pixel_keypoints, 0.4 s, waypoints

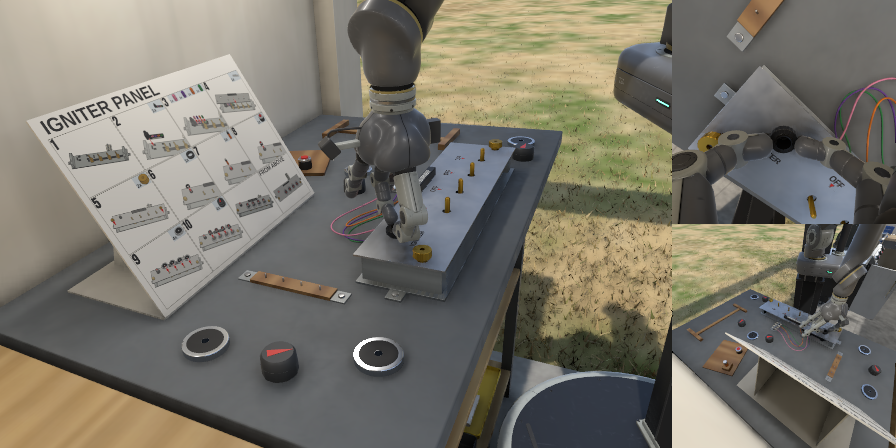R 87 5 779, 8 88 46, -25 -43 87, 21, tips 0 -23 158, 30 125 157, 0 21 160, -30 124 157. Base. Camera 428, -8 -89 -46

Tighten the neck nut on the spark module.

R557386501568506515550502485t500505497i500500500m500492498r500500500 B500500500
